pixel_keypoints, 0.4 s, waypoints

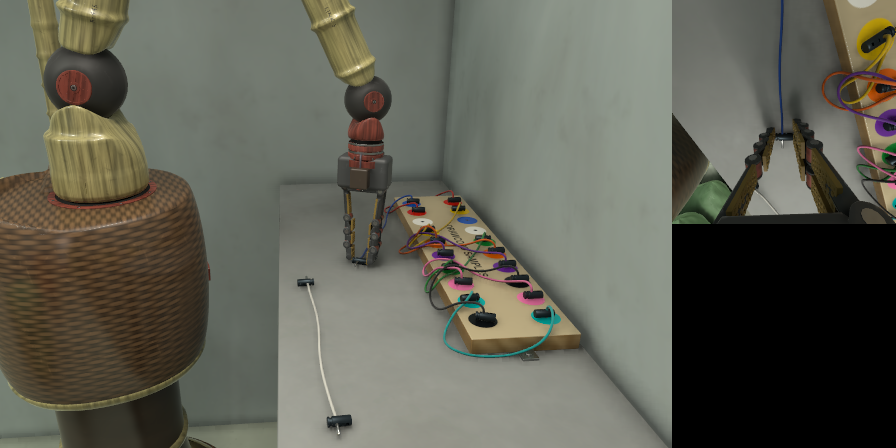R 48 48 1080, -3 95 31, 96 11 -26, 28. Base. Camera 475, 0 -93 -37

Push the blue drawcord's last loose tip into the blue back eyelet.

R522453467512535493535539494 B500500500
